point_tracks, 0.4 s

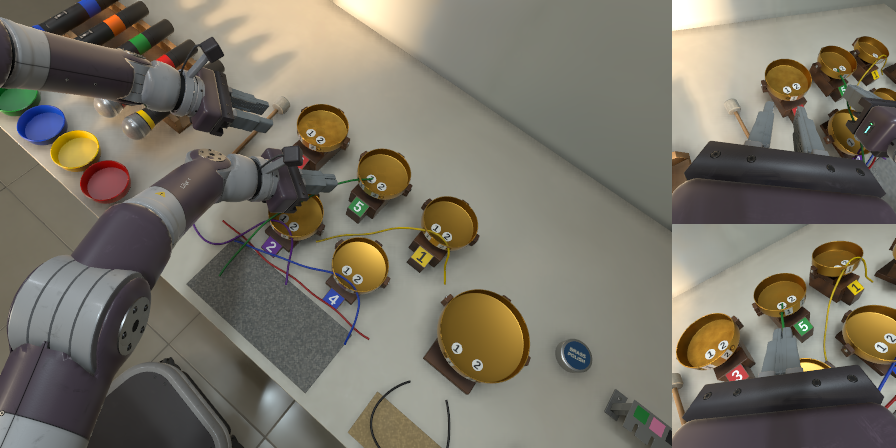R -16 -72 745, 75 -2 66, 33 88 -35, 1. L -132 -191 748, 74 7 67, 24 90 -37, 30. Camera 749, 10 -40 -91
0: (267.8, 179.1, 0.666)
1: (324.2, 177.3, 0.748)
2: (328.0, 187.3, 0.741)
10: (195.3, 96.6, 0.668)
11: (263.0, 126.6, 0.739)
12: (257.9, 104.0, 0.757)

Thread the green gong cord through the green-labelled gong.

0: (285.5, 175.8, 0.675)
1: (339.4, 174.5, 0.757)
2: (343.2, 184.2, 0.750)
10: (195.4, 96.6, 0.668)
11: (263.0, 126.6, 0.739)
12: (258.0, 104.0, 0.757)
